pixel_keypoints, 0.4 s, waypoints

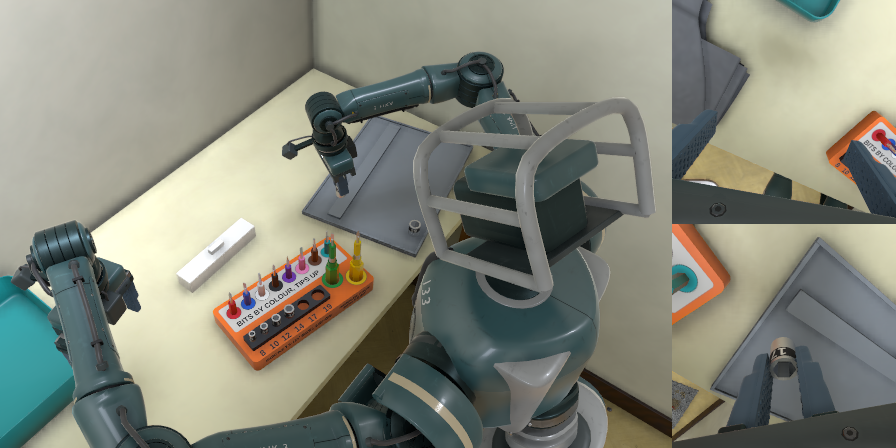R 10 -84 1307, 16 60 79, -38 -70 61, 21. L -342 168 922, 0 66 75, 37 -70 61, 110. Base. Camera 1060, 1 -66 -76

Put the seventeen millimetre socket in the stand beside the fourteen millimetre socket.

R455434392469499405465489396 L251596500 B500500500
